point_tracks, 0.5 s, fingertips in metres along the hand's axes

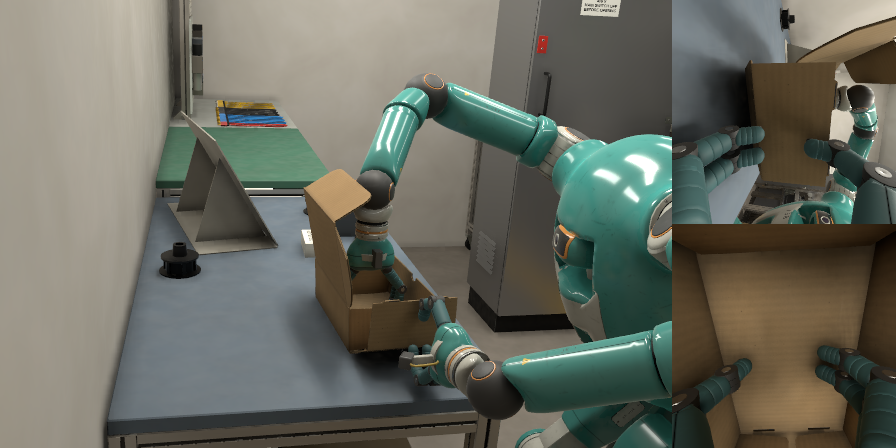R 59 165 1286, -4 96 27, 96 -4 28, 68, tips 0 -43 141, 12 43 141, -12 41 142. L 131 169 1072, -29 -16 94, 8 -99 -14, 38, tips 0 28 130, 12 -27 131, -12 -27 130. Base. Camera 566, 5 -95 -31
0: (369.6, 249.8, 1.254)
1: (344.2, 312.3, 1.274)
2: (388.3, 308.7, 1.299)
3 thumb: (0.000, -0.043, 0.141)
4 index: (0.012, 0.043, 0.141)
5 middle: (-0.012, 0.041, 0.142)
10: (453.2, 357.1, 0.959)
11: (420.3, 312.7, 1.068)
12: (416.7, 348.2, 1.076)
13 thumb: (0.000, 0.028, 0.130)
14 index: (0.012, -0.027, 0.131)
15 middle: (-0.012, -0.027, 0.130)
base: (0.000, 0.000, 0.000)

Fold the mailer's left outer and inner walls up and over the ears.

0: (369.1, 257.0, 1.261)
1: (347.9, 318.9, 1.283)
2: (384.2, 315.8, 1.303)
3 thumb: (0.000, -0.039, 0.141)
4 index: (0.012, 0.040, 0.144)
5 middle: (-0.012, 0.042, 0.143)
10: (432.6, 325.1, 1.018)
11: (402.6, 290.2, 1.130)
12: (399.5, 324.3, 1.134)
13 thumb: (0.000, 0.028, 0.129)
14 index: (0.012, -0.027, 0.130)
